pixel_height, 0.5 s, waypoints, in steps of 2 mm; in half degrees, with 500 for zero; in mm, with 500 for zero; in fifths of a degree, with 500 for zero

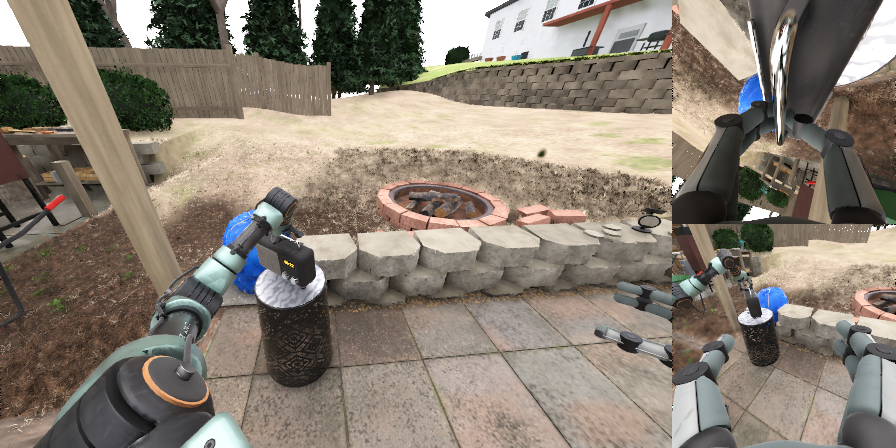R 426 275 231, -55 21 81, 83 0 56, 113, tips 0 -65 146, 12 64 147, -12 65 147. L -201 433 704, -21 81 55, -55 36 -75, 1, tips 0 7 144, 12 -7 146, -12 -15 146. Head 40 28. Camera 1107, 0 47 88, 100 0 0

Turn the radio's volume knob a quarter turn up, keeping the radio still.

R622312416500500500501t500500500i500500500m500500500 L279240333500490500499t500483490i500510495m500513495
